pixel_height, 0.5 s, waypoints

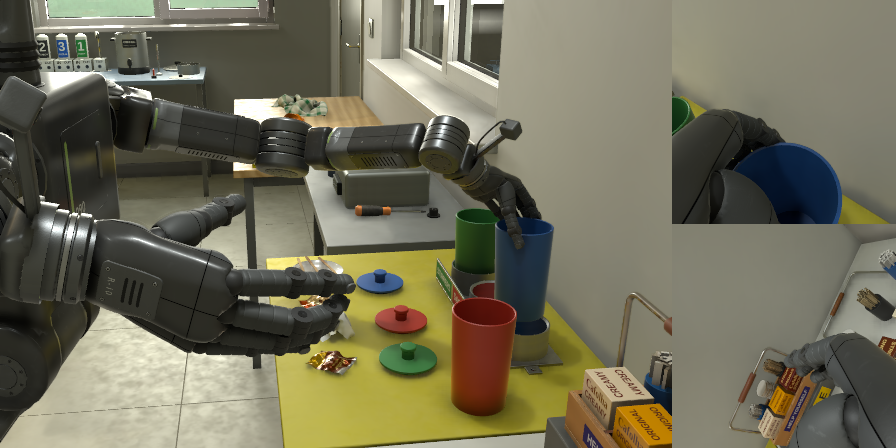R -41 203 509, 65 8 75, 69 34 -64, 96, tips 15 -12 123, 21 106 124, 4 106 125, -13 107 122, -28 104 102. L 321 438 1167, 46 84 -27, -49 -1 -87, 92, tips 16 11 123, 20 -96 126, 4 -97 126, -13 -95 121, -28 -95 107. Base. Camera 662, 0 34 94, 100 0 0

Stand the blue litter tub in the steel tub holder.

R280244460500500500500 L530257178500498500485t499487503i499508501m501505500r501502500l500499500 B500500500
